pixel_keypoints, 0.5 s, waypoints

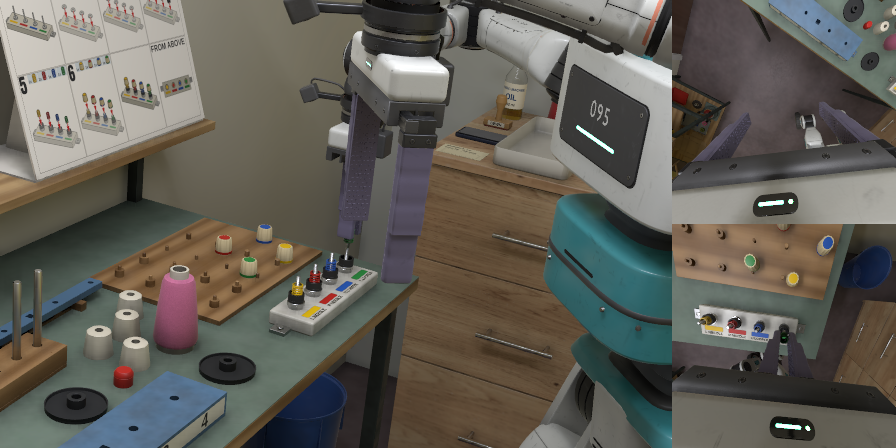R 20 5 1683, -11 93 36, 43 -28 86, 14. L 34 10 976, -11 93 36, -23 -37 90, 128. Camera 696, 11 -93 -36

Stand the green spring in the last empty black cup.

R520423508508537511513531503 L555318500
